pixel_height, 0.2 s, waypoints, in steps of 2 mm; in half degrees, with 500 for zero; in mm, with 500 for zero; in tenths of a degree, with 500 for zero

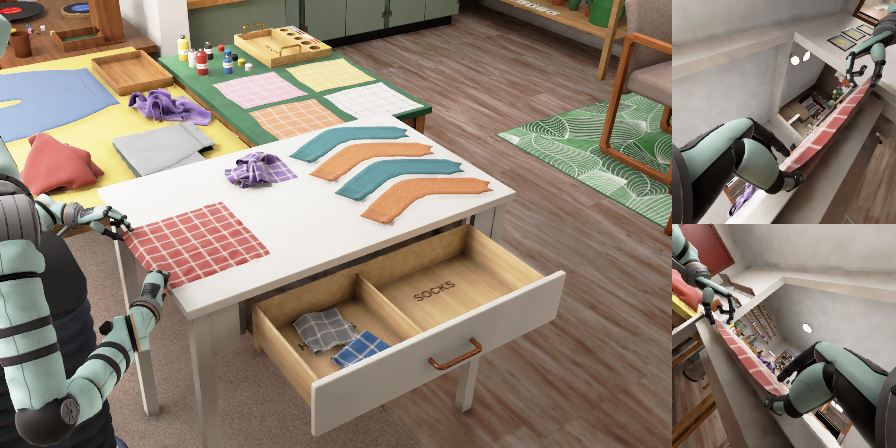R -359 999 1259, 13 65 75, 10 -76 64, 12, tips 13 21 105, 13 56 106, 6 36 62. L -494 999 1466, 77 64 -4, -64 77 4, 13, tips 13 -21 105, 13 -57 105, 5 -36 63. Base. Camera 1853, 1 55 84, 100 -2 0

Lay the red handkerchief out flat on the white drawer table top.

R162287427500500500494t500504500i500494500m500500500 L123232427499499500495t500496500i500504500m500500500 B500500500
